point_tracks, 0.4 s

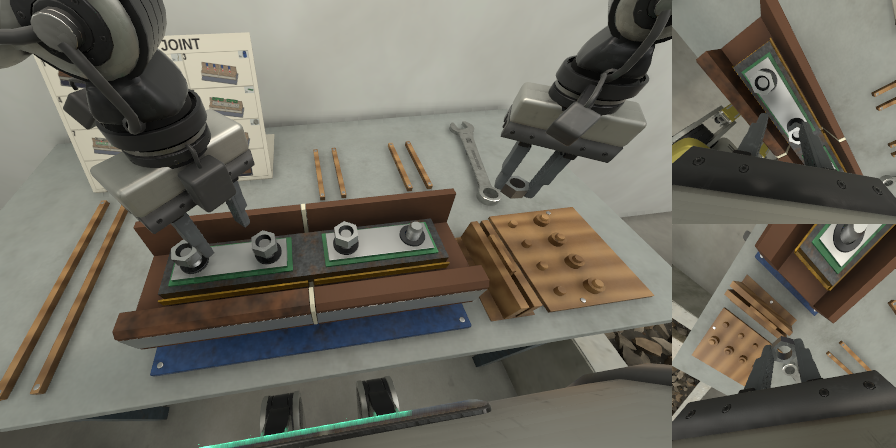R 259 -58 368, 1 60 80, -89 -36 27, 29. L -136 8 306, -1 61 79, 60 -63 49, 44. Base. Head -8 53. Camera 445, 0 -61 -79
0: (579.7, 99.7, 0.272)
1: (535.5, 187.8, 0.361)
2: (498.0, 177.0, 0.375)
10: (170.5, 143.3, 0.211)
11: (241.9, 212.7, 0.322)
12: (197.8, 247.7, 0.291)
base: (0.000, 0.000, 0.000)
head: (-0.140, 0.919)

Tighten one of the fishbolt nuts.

0: (520.0, 105.3, 0.247)
1: (474.8, 190.8, 0.345)
2: (462.4, 194.8, 0.340)
10: (223.1, 141.6, 0.219)
11: (268.7, 207.3, 0.332)
12: (243.0, 247.5, 0.295)
